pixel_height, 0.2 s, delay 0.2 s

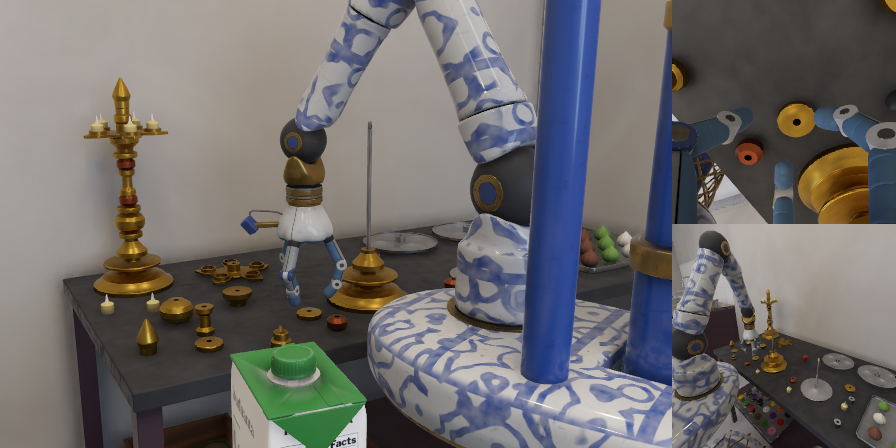R -50 389 1124, 1 100 0, 41 0 91, 59, tips 0 -38 147, 32 19 147, -32 19 146. Base. Camera 443, 0 24 97, 100 0 0

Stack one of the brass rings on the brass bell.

R303309020500500500499t500501500i499500500m501500500 B500500500
